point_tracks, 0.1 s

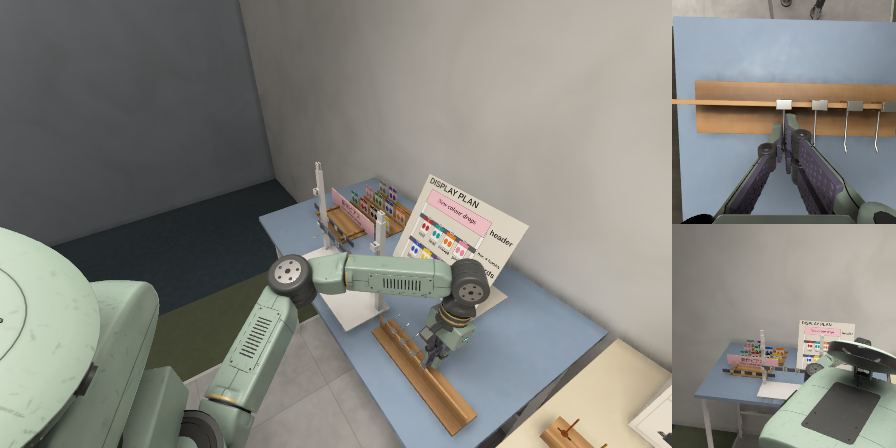R 233 323 718, -11 86 50, -51 -49 71, 1. Base. Camera 747, -7 -80 -60
0: (448.3, 324.0, 0.658)
1: (436.4, 362.4, 0.711)
2: (429.8, 355.2, 0.726)
base: (0.000, 0.000, 0.000)

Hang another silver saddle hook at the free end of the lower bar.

0: (448.6, 323.2, 0.656)
1: (436.4, 361.5, 0.709)
2: (430.1, 354.7, 0.724)
